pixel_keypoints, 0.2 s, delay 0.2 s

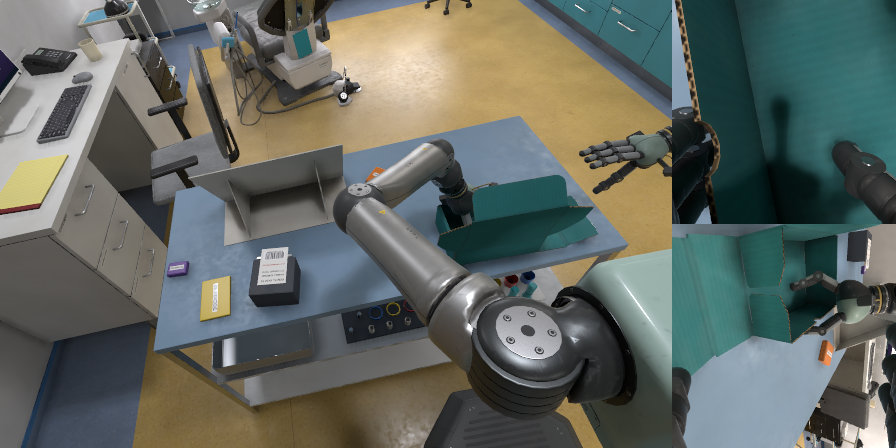R 665 -127 927, -78 46 42, -61 -44 -66, 126, tips 0 -74 146, 23 74 147, 0 74 147, -23 74 147. L 400 -21 1056, 56 45 69, -13 88 -47, 64, tips 0 42 145, 23 -41 146, 0 -40 147, -23 -40 147. Base. Camera 893, -13 -61 -78

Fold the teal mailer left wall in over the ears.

R794413550749467545740427550t500499499i500500500m500500500r500500500 L622464509636514510635472511t500502501i500501500m500500500r500500500 B500500500
